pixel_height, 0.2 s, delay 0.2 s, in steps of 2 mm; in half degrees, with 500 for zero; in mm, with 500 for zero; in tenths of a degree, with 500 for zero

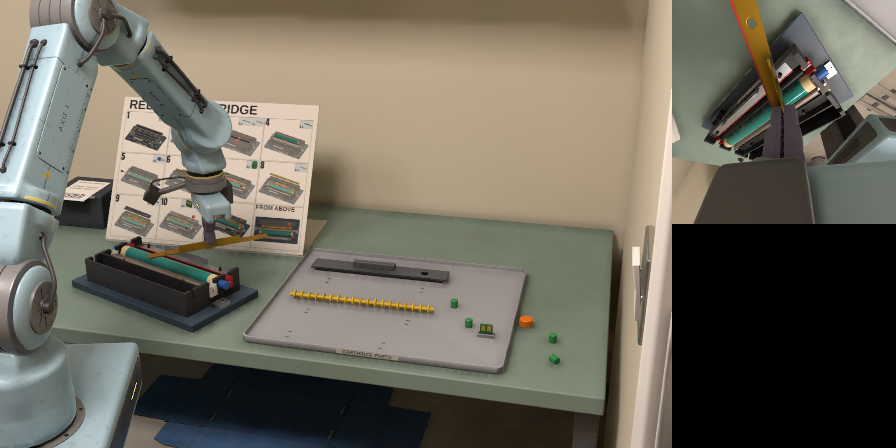R -232 631 1525, 0 100 1, 38 1 -92, 1. Base. Camera 1529, -1 37 93, 100 2 0

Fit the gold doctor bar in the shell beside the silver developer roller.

R176234450499562500499 B500500500
